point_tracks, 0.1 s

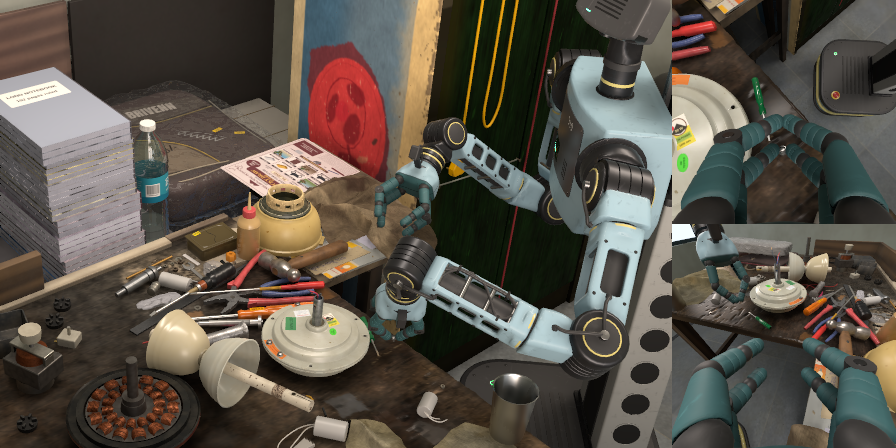R 110 -6 1978, -49 77 -40, -85 -33 40, 39, tips 19 -28 131, 19 27 131, -19 27 131, -19 -27 131. L 101 174 1789, -6 51 86, 100 6 3, 0, tips 19 5 130, 19 -8 130, -19 -13 131, -19 10 131. Camera 1172, 7 -84 -54
0: (421.2, 172.5, 2.027)
1: (406.3, 225.0, 1.966)
2: (379.0, 214.8, 1.990)
3: (0.019, -0.028, 0.131)
4: (0.019, 0.027, 0.131)
5: (-0.019, 0.027, 0.131)
6: (-0.019, -0.027, 0.131)
10: (401.5, 292.7, 1.685)
11: (399.5, 324.2, 1.789)
12: (388.0, 323.5, 1.788)
13: (0.019, 0.005, 0.130)
14: (0.019, -0.008, 0.130)
15: (-0.019, -0.013, 0.131)
16: (-0.019, 0.010, 0.131)

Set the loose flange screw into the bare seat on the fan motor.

0: (420.9, 172.6, 2.027)
1: (406.3, 225.2, 1.967)
2: (378.7, 214.9, 1.991)
4: (0.019, 0.029, 0.131)
5: (-0.019, 0.029, 0.131)
6: (-0.019, -0.029, 0.131)
10: (382.5, 268.5, 1.713)
11: (381.6, 300.7, 1.817)
12: (370.3, 300.0, 1.816)
13: (0.019, 0.002, 0.129)
14: (0.019, -0.004, 0.129)
15: (-0.019, -0.007, 0.129)
16: (-0.019, 0.004, 0.129)
